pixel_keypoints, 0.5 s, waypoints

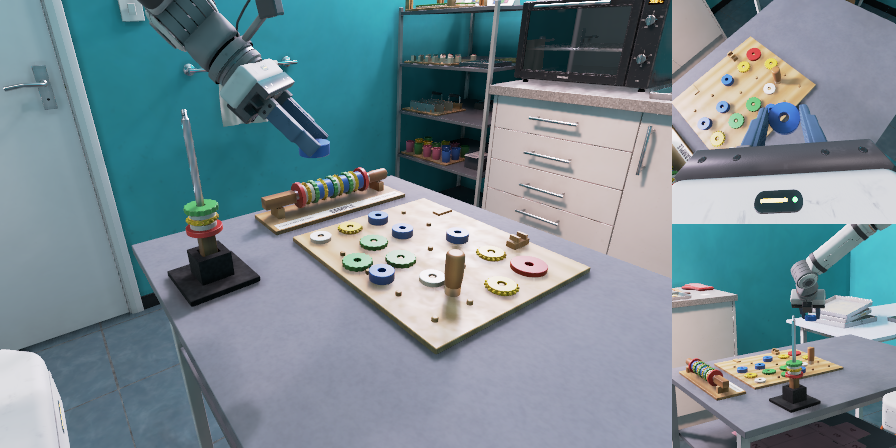R -30 -112 578, 72 67 17, -19 42 -89, 40. Base. Camera 389, -4 -91 -42

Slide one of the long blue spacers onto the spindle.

R317200586382294525353301555 B500500500
